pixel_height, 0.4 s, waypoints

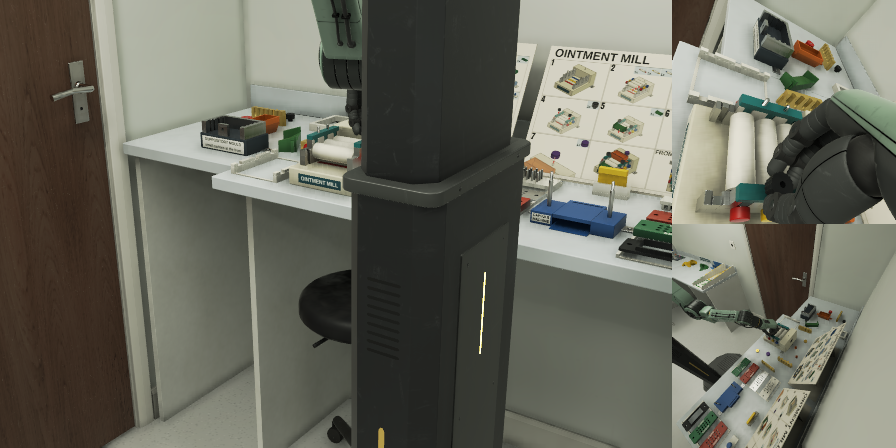R 60 405 1668, -1 100 0, -47 0 88, 15, tips 19 39 149, 31 73 150, 8 73 149, -14 52 67. Base. Camera 533, 0 35 94, 100 1 0

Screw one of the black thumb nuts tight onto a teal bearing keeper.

R365127126500558500486t503520493i498489496m500492497r500500500 B500500500
